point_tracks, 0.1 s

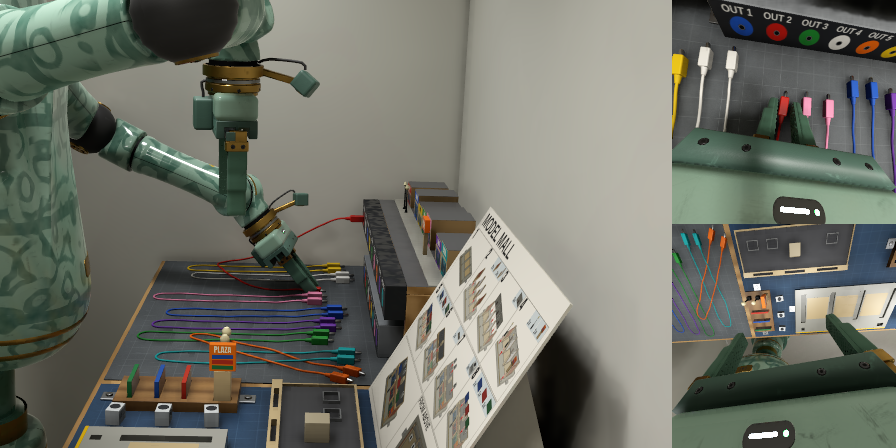R -123 -36 1193, -4 97 23, 18 23 -96, 110. L -47 110 1829, 62 78 13, -9 23 -97, 19. Base. Camera 539, 3 -97 -23
0: (231.4, 90.5, 1.166)
1: (225.7, 182.2, 1.256)
2: (235.2, 204.5, 1.131)
10: (267.2, 232.5, 1.814)
11: (307.5, 287.3, 1.810)
12: (310.0, 281.1, 1.848)
base: (0.000, 0.000, 0.000)

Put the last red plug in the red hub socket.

0: (232.0, 90.6, 1.167)
1: (226.2, 182.3, 1.256)
2: (235.7, 204.6, 1.132)
10: (267.4, 233.2, 1.814)
11: (308.2, 286.6, 1.819)
12: (309.5, 283.3, 1.839)
base: (0.000, 0.000, -0.001)
